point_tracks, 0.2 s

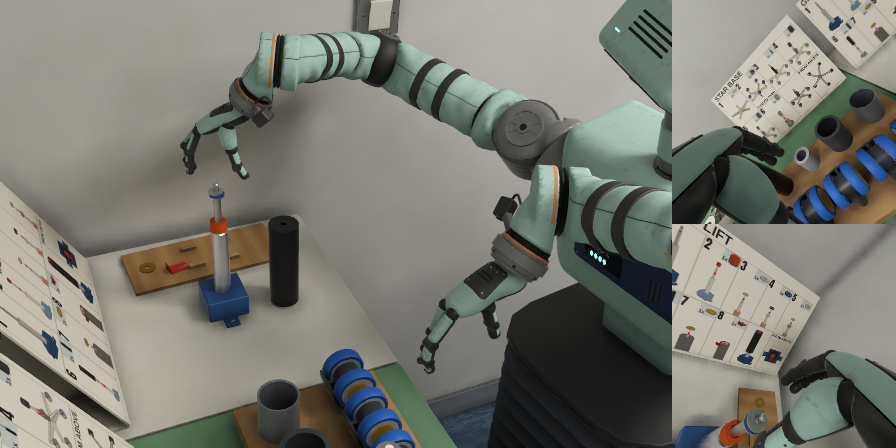R -180 -83 1182, -2 85 52, -98 -13 18, 73, tips 13 -3 104, 18 82 106, 3 83 105. L 145 141 900, -2 83 56, 87 -26 42, 81, tips 13 10 103, 18 -89 104, 3 -89 105. Base. Camera 873, 3 -83 -56
0: (211.3, 94.5, 1.119)
1: (245.5, 172.1, 1.174)
2: (187.9, 165.0, 1.190)
3: (0.013, -0.003, 0.104)
4: (0.018, 0.082, 0.106)
5: (0.003, 0.083, 0.105)
10: (472.6, 261.6, 0.833)
11: (493.6, 330.3, 0.922)
12: (424.3, 358.8, 0.879)
13: (0.013, 0.010, 0.103)
14: (0.018, -0.089, 0.104)
15: (0.003, -0.089, 0.105)
base: (0.000, 0.000, 0.000)

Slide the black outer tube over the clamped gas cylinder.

0: (235.4, 83.4, 1.117)
1: (267.9, 162.1, 1.171)
2: (211.0, 153.8, 1.190)
3: (0.013, -0.005, 0.104)
4: (0.019, 0.082, 0.106)
5: (0.003, 0.081, 0.105)
10: (473.1, 261.6, 0.833)
11: (494.0, 330.3, 0.921)
12: (424.6, 358.8, 0.879)
